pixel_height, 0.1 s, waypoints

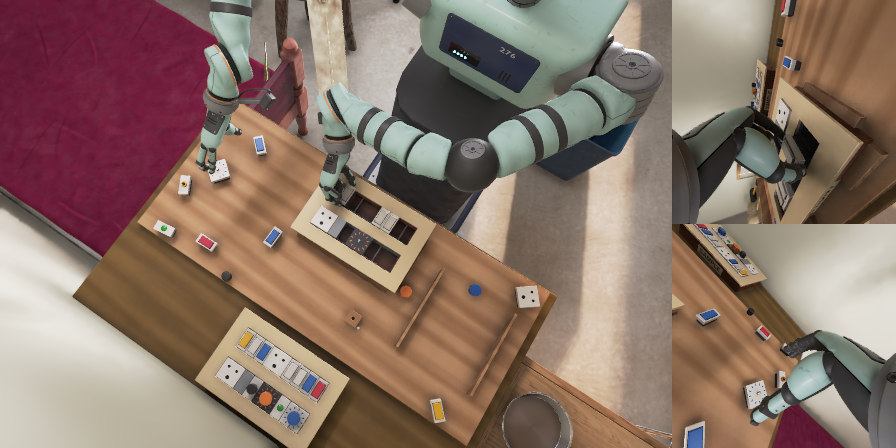R -231 934 392, 0 100 0, -55 0 -83, 81, tips 13 -10 103, 18 89 104, 3 90 105. L 19 1020 327, 44 85 -29, 55 0 83, 26, tips 13 -12 104, 13 -64 105, 5 -38 52. Base. Camera 1107, 0 97 24, 100 0 0

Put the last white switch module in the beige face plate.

R223149173500500500500t500500500i500500500 L344193085500501500485t501487498i502513498m500500500 B500500500
